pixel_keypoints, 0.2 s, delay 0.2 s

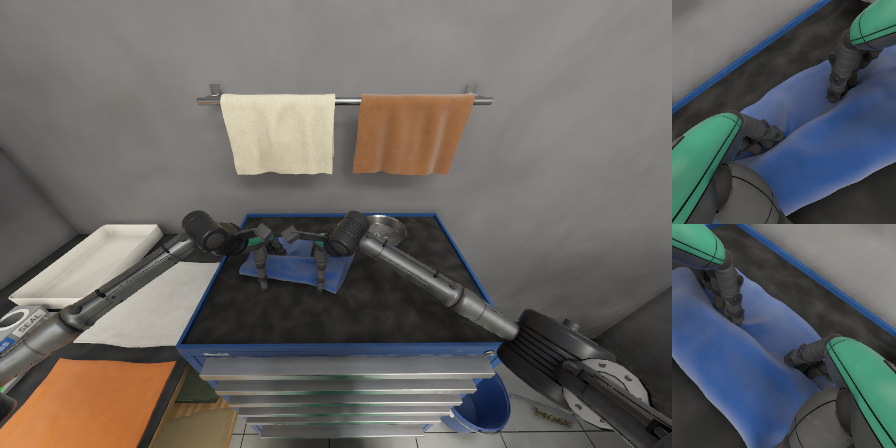R -48 116 582, -20 82 53, -18 -57 81, 96, tips 15 -11 123, 21 105 124, 4 106 125, -13 106 122, -27 103 103. L -162 113 584, 21 83 52, -18 56 -81, 96, tips 15 12 123, 21 -105 124, 4 -106 125, -13 -106 122, -28 -104 102. Base. Head 0 36. Camera 579, 0 -79 -61

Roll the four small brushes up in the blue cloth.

R489513486483594493479547484t500500500i500500500m500499500r500499500l500501500 L421510495429591495447543496t500500500i500499500m500500500r500500500l500500500 B500500500 E499500
